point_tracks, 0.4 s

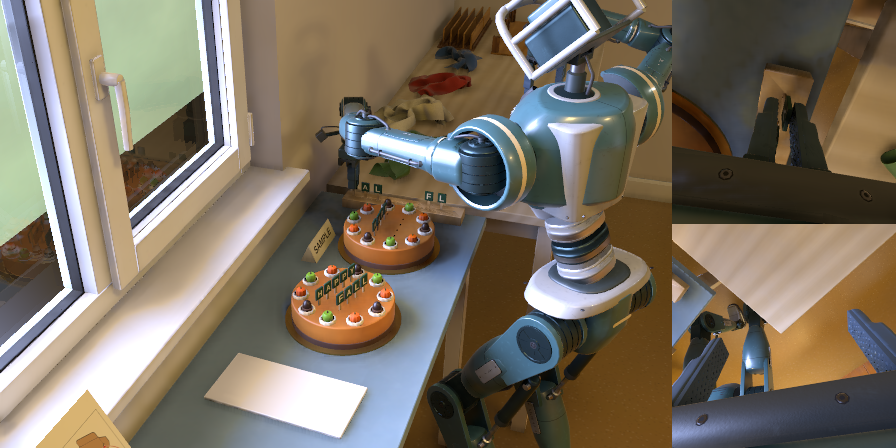R 527 -344 2061, 1 86 51, 78 -33 53, 110. L 46 -109 2142, 1 86 52, 34 -49 80, 12. Base. Camera 1070, -1 -86 -51
0: (548.6, 41.4, 1.999)
1: (525.9, 93.6, 2.026)
2: (559.0, 81.5, 2.095)
10: (352.5, 140.2, 2.080)
11: (354.5, 178.7, 2.155)
12: (350.6, 184.3, 2.129)
base: (0.000, 0.000, 0.000)

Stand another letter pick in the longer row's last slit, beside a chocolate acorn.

0: (548.6, 41.4, 1.999)
1: (525.9, 93.6, 2.026)
2: (559.0, 81.4, 2.095)
10: (352.4, 138.6, 2.077)
11: (353.6, 178.3, 2.147)
12: (351.2, 181.7, 2.131)
